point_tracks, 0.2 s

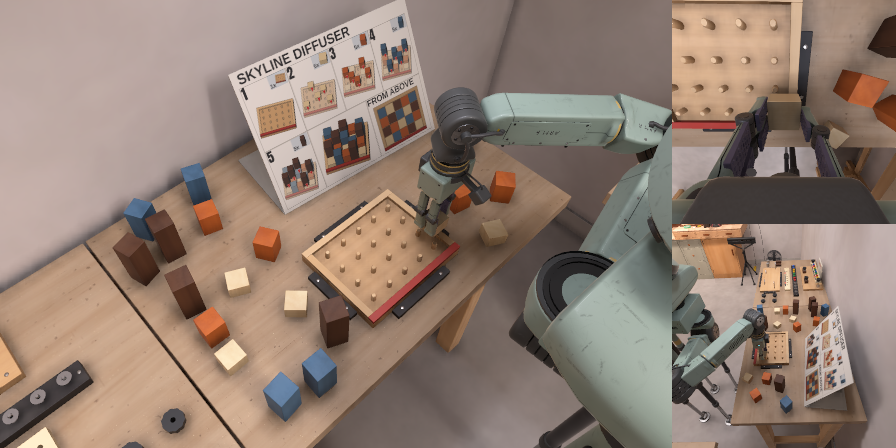R 186 -16 999, 0 58 81, 73 -55 39, 39. Base. Camera 1749, 0 -59 -81
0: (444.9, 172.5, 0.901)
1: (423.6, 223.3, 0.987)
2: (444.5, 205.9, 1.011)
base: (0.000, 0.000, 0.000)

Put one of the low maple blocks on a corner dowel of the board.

0: (448.5, 185.3, 0.894)
1: (428.4, 234.6, 0.981)
2: (446.2, 219.6, 1.001)
